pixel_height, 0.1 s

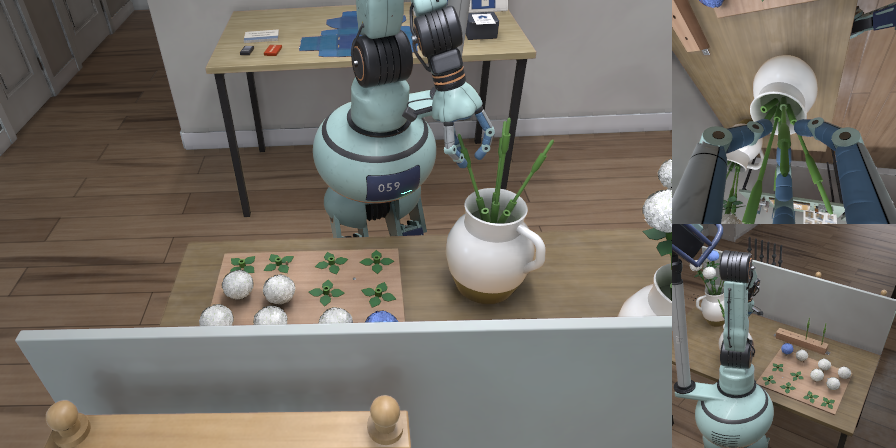R 228 610 958, 26 95 -18, 60 -2 80, 28, tips 0 -23 146, 19 11 146, -17 10 145. Base. Camera 930, -4 63 78, 100 6 0

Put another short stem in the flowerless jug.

R467155320500500500503t500500501i501501501m497501502
